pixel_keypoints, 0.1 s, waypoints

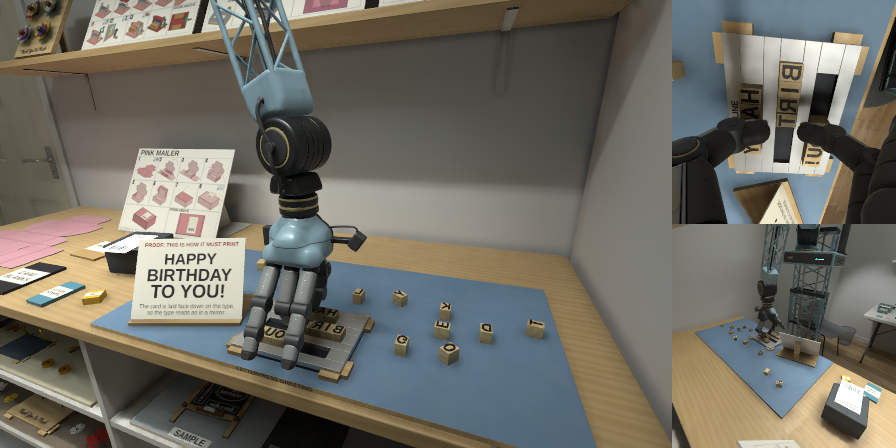R -49 152 575, 4 96 29, -34 29 -89, 27, tips 0 -27 158, 30 121 160, 0 24 161, -30 122 159. Camera 374, -3 -95 -31

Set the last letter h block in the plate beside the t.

R461515548471602549462624540t500501500i500502498m500499500r500501500
